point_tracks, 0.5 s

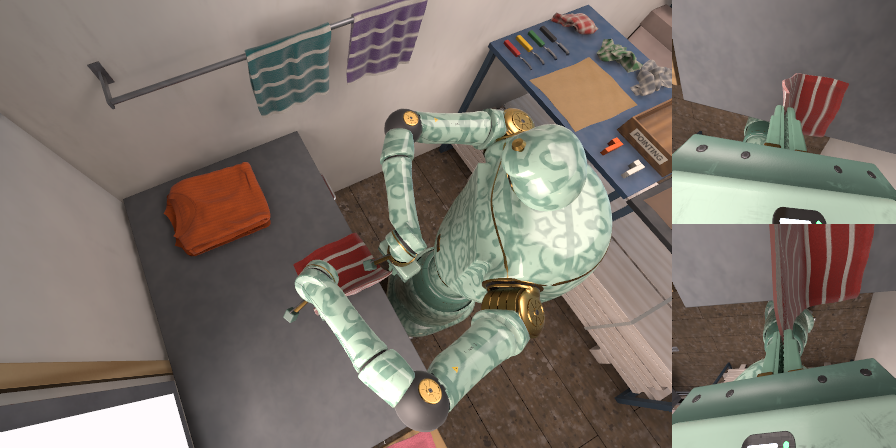R 163 127 940, 3 42 91, -56 -74 36, 3. L -34 210 895, 3 42 91, -47 -80 38, 3. Base. Camera 1996, 1 -37 -93
0: (399.4, 253.8, 0.831)
1: (395.8, 271.5, 0.936)
2: (390.7, 265.0, 0.944)
10: (318.9, 290.9, 0.787)
11: (320.2, 297.9, 0.900)
12: (324.1, 305.5, 0.891)
base: (0.000, 0.000, 0.000)

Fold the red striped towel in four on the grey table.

0: (399.1, 262.2, 0.865)
1: (400.1, 285.7, 0.955)
2: (395.8, 280.0, 0.967)
10: (321.9, 298.3, 0.822)
11: (326.9, 313.1, 0.923)
12: (330.0, 319.5, 0.912)
